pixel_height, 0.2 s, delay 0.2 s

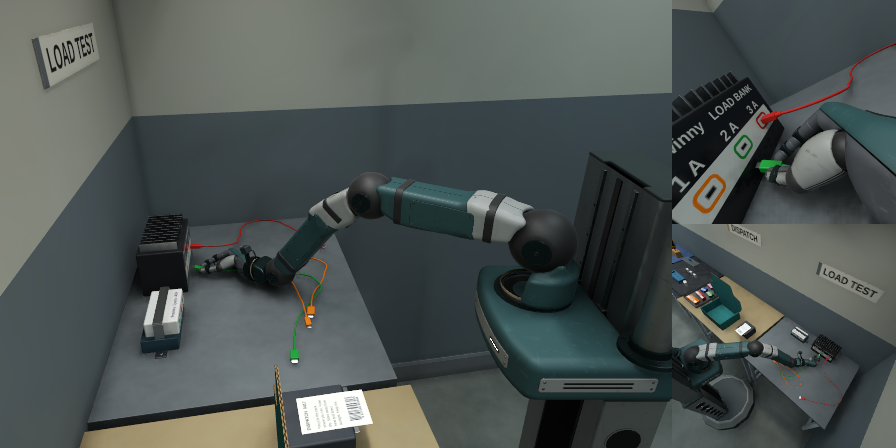R -357 688 1176, -96 26 -13, -13 0 99, 1, tips 15 35 125, 16 58 126, 6 44 65. Base. Camera 705, 0 43 90, 100 0 0

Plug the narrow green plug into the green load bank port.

R202267016500500500499t500509497i501491497m500500500 B500500500
